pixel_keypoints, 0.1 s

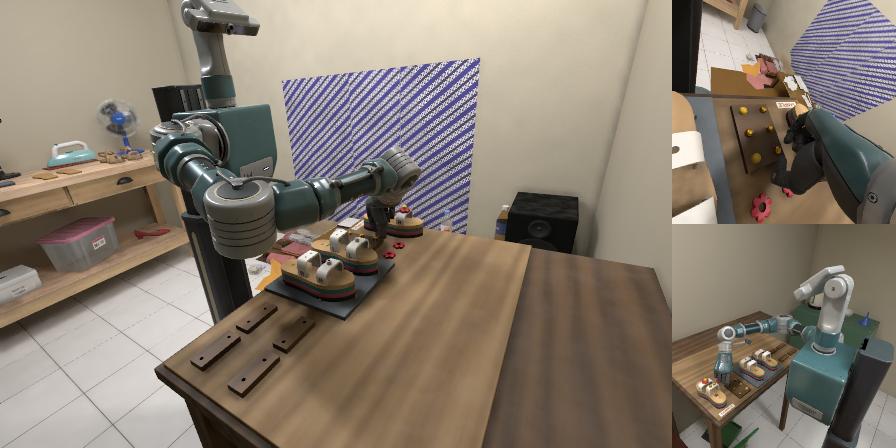R 104 26 816, 9 89 44, -19 -42 89, 11, tips 18 27 106, 18 64 107, 6 44 74, -10 40 66, -21 39 59. Base. Camera 390, -9 -92 -39

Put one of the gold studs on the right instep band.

R537451508542522504537512512t500501500i500502501m500500500r500500500l500500501 B500500500
